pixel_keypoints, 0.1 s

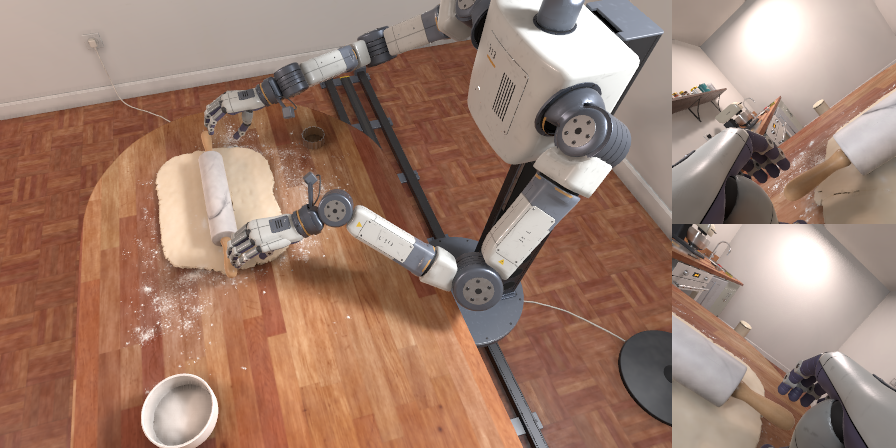R -292 -241 1256, -51 61 61, -82 -12 -56, 54, tips 15 12 124, 21 81 125, 4 82 125, -12 82 122, -28 84 109. L -188 63 1037, -51 61 61, 82 12 56, 53, tips 15 -13 124, 21 -81 125, 4 -81 125, -12 -82 122, -27 -84 109. Camera 949, -1 -58 -81

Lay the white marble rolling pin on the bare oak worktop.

R405308499399364497376356501t500505500i500495500m500495500r500495500l500494500 L435488499426543497398538501t500495500i500505500m500505500r500505500l500506500
